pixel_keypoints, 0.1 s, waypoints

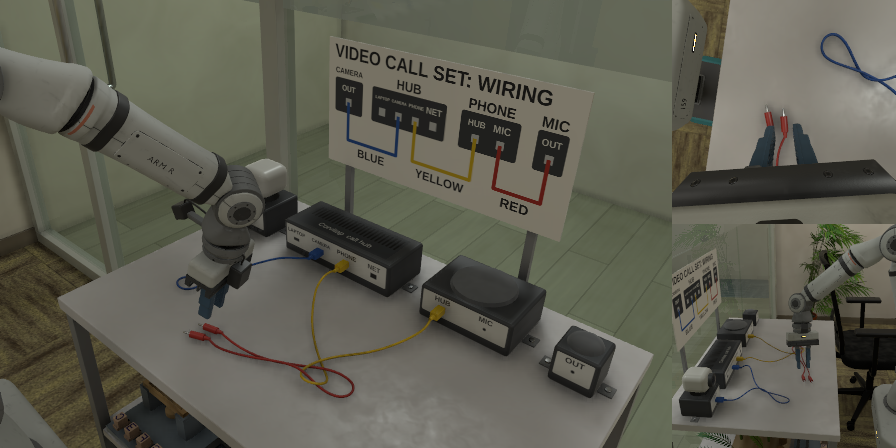R -201 131 983, -27 76 59, 44 -45 78, 23. Base. Camera 668, 1 -86 -50

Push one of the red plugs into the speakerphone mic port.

R390557516371647515386625515 B500500500
